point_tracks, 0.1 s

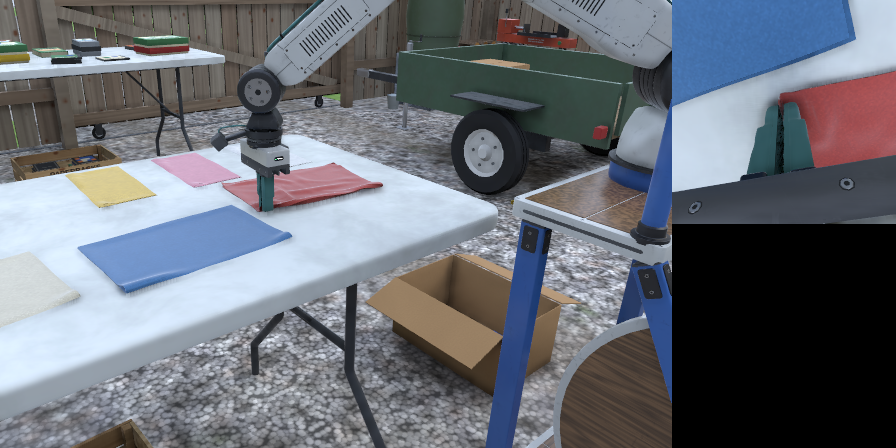R -137 -39 1105, -2 92 40, -56 -34 75, 3. Camera 1159, 2 -92 -40
0: (263.1, 143.1, 1.057)
1: (267.9, 204.7, 1.097)
2: (262.4, 201.0, 1.114)

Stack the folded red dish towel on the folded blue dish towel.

0: (253.8, 138.1, 1.040)
1: (257.2, 200.8, 1.080)
2: (252.3, 197.5, 1.095)
